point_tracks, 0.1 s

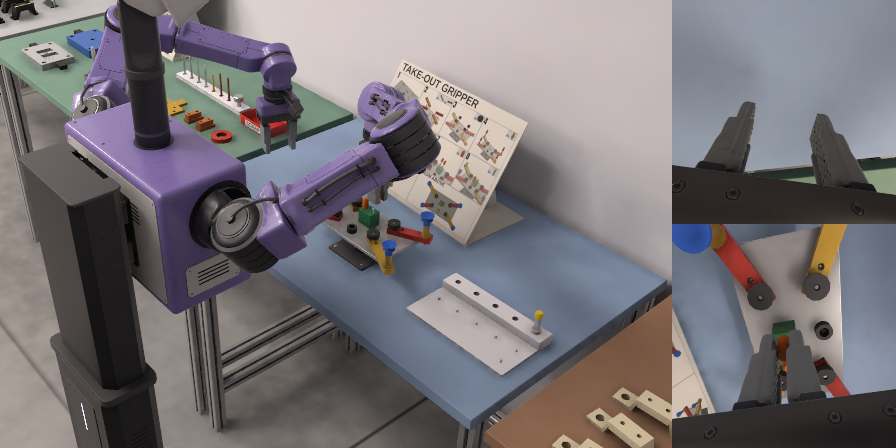R 87 -61 1761, -1 83 55, -76 36 -55, 12. L -135 -189 2004, -1 83 56, -93 20 -30, 52. Base. Camera 1938, 1 -83 -56
0: (378.6, 143.4, 1.695)
1: (382.1, 191.5, 1.770)
2: (370.9, 196.6, 1.753)
10: (276.8, 98.1, 1.937)
11: (263.9, 146.4, 1.993)
12: (292.6, 141.4, 2.015)
base: (0.000, 0.000, 0.000)

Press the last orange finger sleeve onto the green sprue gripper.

0: (374.6, 146.5, 1.709)
1: (375.8, 194.7, 1.782)
2: (368.9, 198.0, 1.771)
10: (277.0, 98.1, 1.936)
11: (264.0, 146.5, 1.993)
12: (292.8, 141.4, 2.015)
